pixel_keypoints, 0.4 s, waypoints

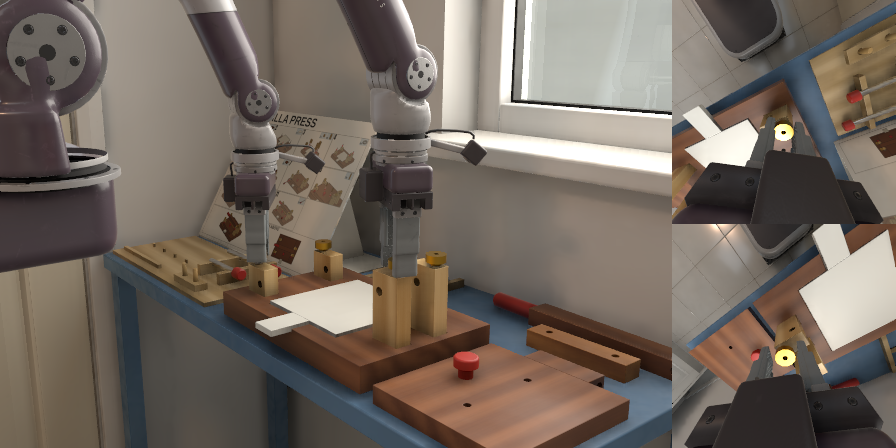R 76 45 912, 0 97 24, -23 -23 94, 36. L -117 40 1133, 1 97 24, 2 -24 97, 26. Base. Camera 409, -1 -97 -24

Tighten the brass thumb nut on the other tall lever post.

R563406502564556521558549483 L419422500423536489421542511 B500500500
